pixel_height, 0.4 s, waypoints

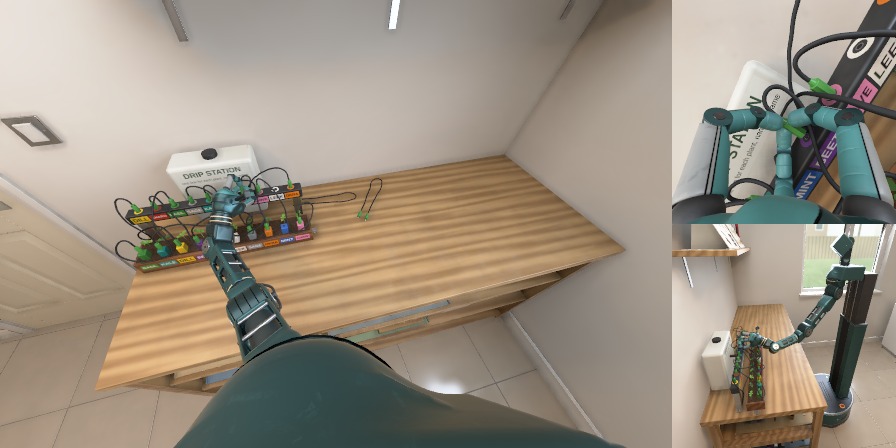R -328 512 601, 7 17 98, 1 99 -17, 9, tips 0 -11 135, 12 7 139, -11 6 140. Base. Camera 709, 0 77 64, 100 0 0

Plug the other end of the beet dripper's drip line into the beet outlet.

R242191170496499498491t500510492i480488482m520488481 B500500500
